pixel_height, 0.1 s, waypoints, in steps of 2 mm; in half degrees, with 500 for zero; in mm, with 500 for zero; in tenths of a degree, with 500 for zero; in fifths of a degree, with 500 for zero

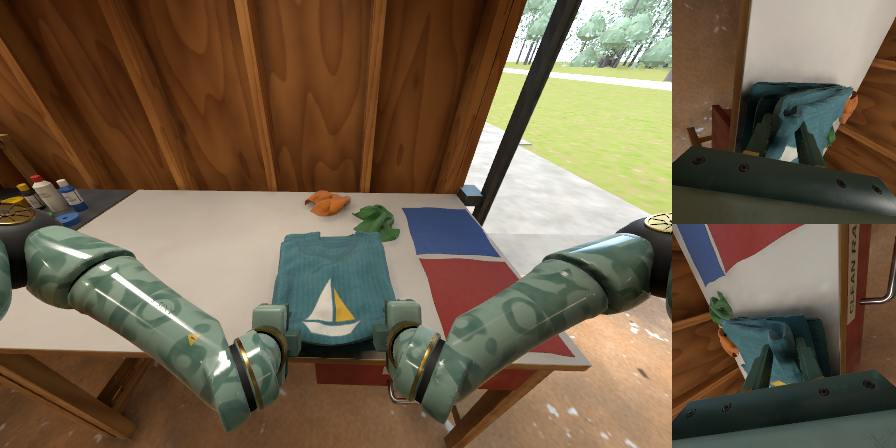R 105 431 270, 0 70 72, -1 72 -70, 33. L -100 433 262, 1 70 71, -1 -71 70, 32. Base. Head 0 36. Camera 1318, 0 58 81, 100 0 0

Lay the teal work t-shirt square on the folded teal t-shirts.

R390329443499500500500 L282333443498500500501 B500499500 E500503
